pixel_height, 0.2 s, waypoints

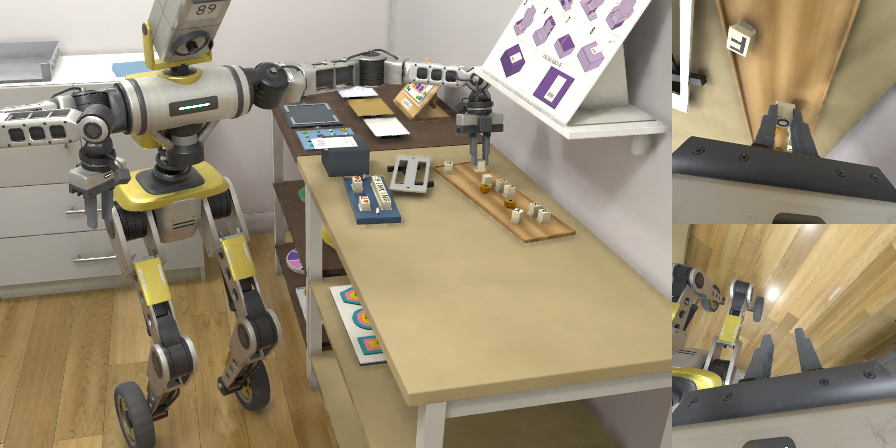R -473 689 1419, -11 99 7, -49 0 -87, 30. L 379 732 1868, 5 97 -26, 98 0 18, 19. Base. Camera 792, 0 44 90, 100 -1 0

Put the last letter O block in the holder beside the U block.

R098217103 L447158076500500500491 B500500500
